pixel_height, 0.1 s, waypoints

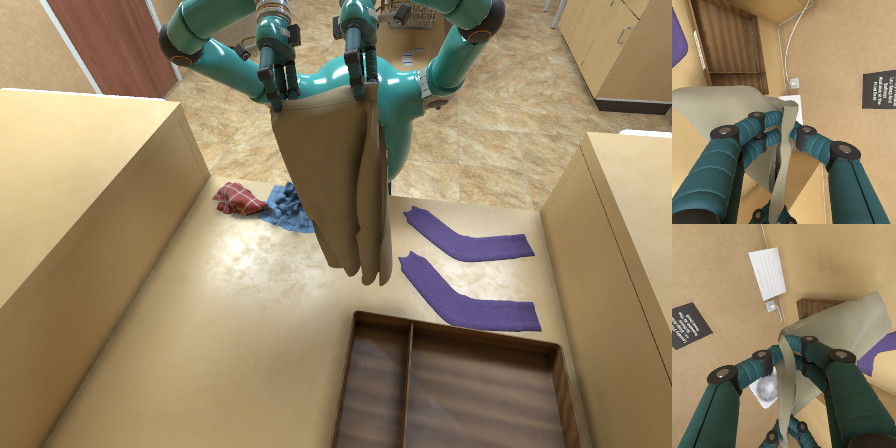R -114 330 548, 4 61 -79, 29 75 59, 0, tips 0 -8 143, 12 7 145, -12 8 145. L 25 296 516, 0 60 -80, -30 -76 -58, 1, tips 0 10 144, 12 -9 146, -12 -8 145. Base. Camera 878, -4 77 64, 100 5 0

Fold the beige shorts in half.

R280106545500500497501t500516492i500487494m500487494 L361091584500499496499t500482490i500514493m500513493 B500500500
